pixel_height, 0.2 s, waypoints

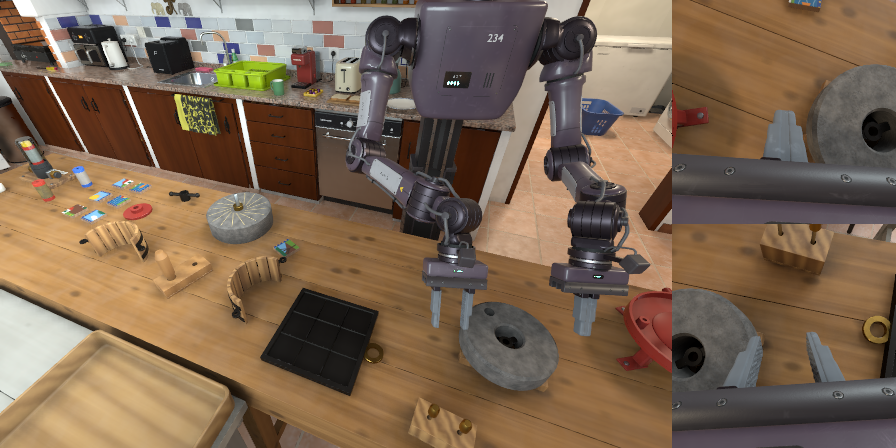R 217 535 367, -6 84 -54, -100 -1 8, 45. L 464 534 348, -5 84 -55, -100 0 8, 0. Base. Camera 636, -1 62 79, 100 1 0

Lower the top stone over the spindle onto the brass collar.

R448320101500500500500 L581327103498500500500 B500500500
